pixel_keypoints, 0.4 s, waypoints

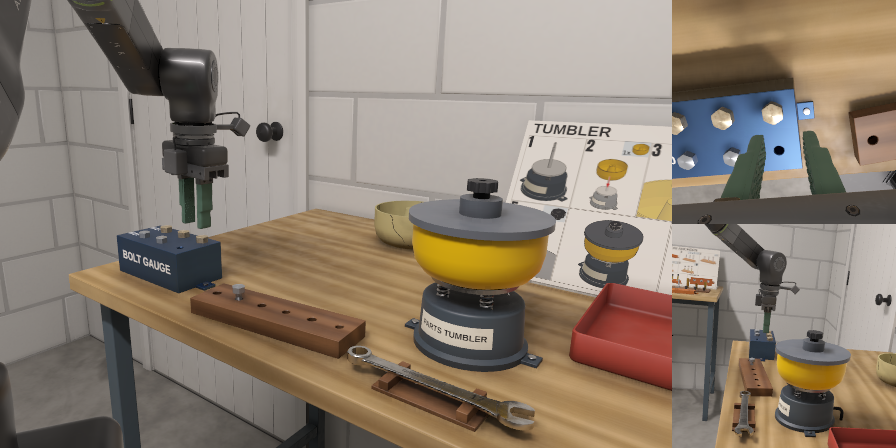R -227 -10 843, -5 96 28, 77 21 -60, 31. Base. Camera 318, 1 -97 -25

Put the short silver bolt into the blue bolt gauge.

R394414363388534370408545360 B500500500
